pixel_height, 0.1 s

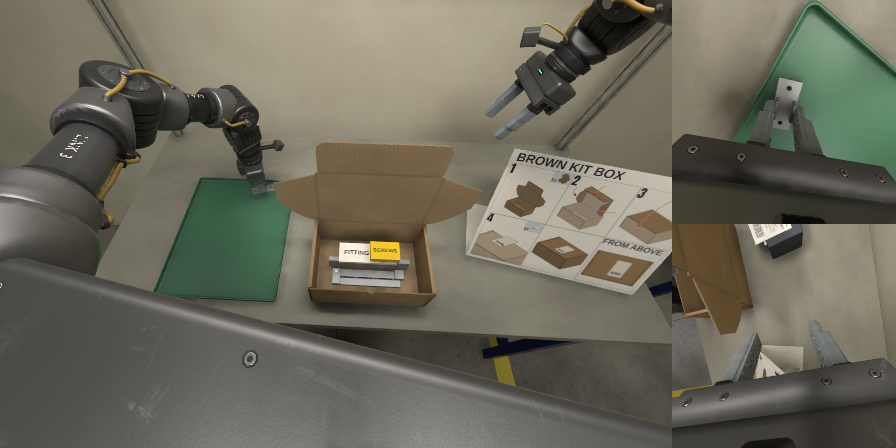R 343 375 485, -42 91 2, 4 0 100, 60. L -239 673 555, 0 100 1, 27 1 -96, 23. Base. Head 14 59. Camera 699, 0 85 52, 100 0 0

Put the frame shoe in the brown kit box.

R496121324 L258178059500500500477 B500500500 E499500
